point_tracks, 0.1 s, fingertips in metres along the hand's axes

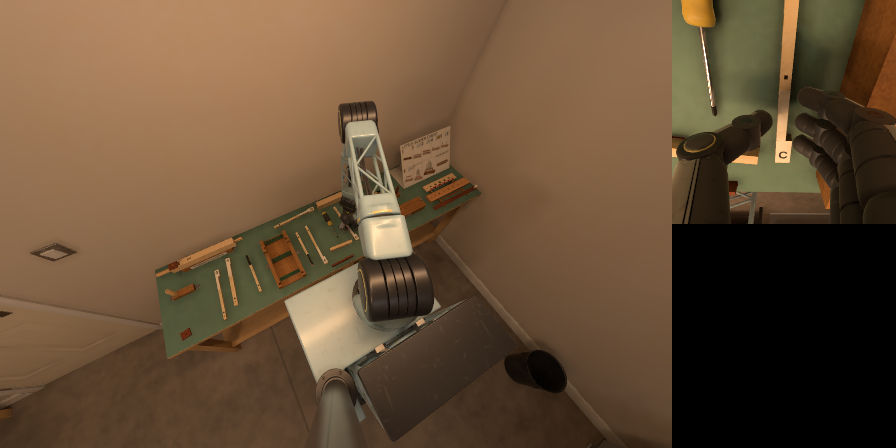R 84 15 1361, 4 49 87, 85 -47 22, 24, tips 0 -25 176, 30 23 178, 0 23 178, -30 23 178. Base. Camera 1228, 0 -51 -86
0: (349.2, 215.3, 1.256)
1: (345.8, 227.2, 1.356)
2: (351.9, 223.8, 1.366)
3 thumb: (0.000, -0.025, 0.176)
4 index: (0.030, 0.023, 0.178)
5 middle: (0.000, 0.023, 0.178)
6 ring: (-0.030, 0.023, 0.178)
base: (0.000, 0.000, 0.000)

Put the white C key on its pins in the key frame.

0: (349.4, 215.5, 1.258)
1: (345.9, 227.4, 1.358)
2: (352.1, 223.9, 1.368)
base: (0.000, 0.000, -0.001)
